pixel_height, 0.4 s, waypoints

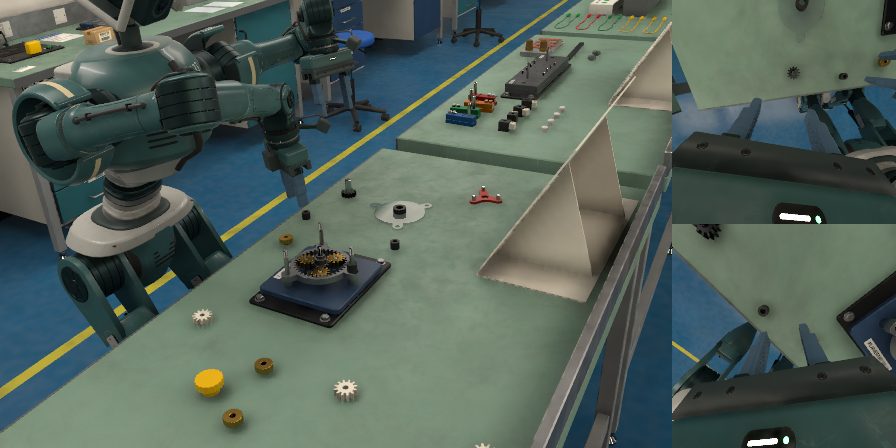R -117 595 1267, 11 99 6, 49 0 -87, 42. L -31 479 1468, 13 98 -16, -79 0 -62, 61. Base. Camera 669, -3 46 89, 100 6 0

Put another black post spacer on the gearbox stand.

R301197048494501512500 L334106190500500500500
